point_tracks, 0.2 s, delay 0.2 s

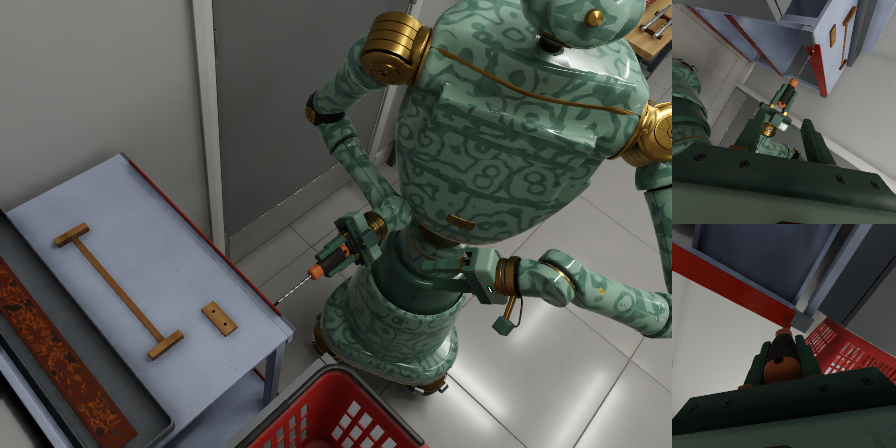R -20 82 1080, -70 52 -48, 43 85 30, 32. L 178 94 953, -82 4 57, -47 -60 -64, 50. Base. Camera 1838, 14 -57 -81
0: (364.9, 231.6, 1.138)
1: (319.8, 252.3, 1.073)
2: (330.7, 273.2, 1.088)
10: (499.6, 276.1, 0.885)
11: (426.3, 264.2, 0.930)
12: (439.9, 285.0, 0.975)
base: (0.000, 0.000, 0.000)

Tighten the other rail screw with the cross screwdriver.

0: (367.2, 230.6, 1.140)
1: (327.7, 255.1, 1.067)
2: (327.9, 267.8, 1.099)
10: (499.1, 276.4, 0.884)
11: (425.8, 264.6, 0.930)
12: (439.5, 285.3, 0.975)
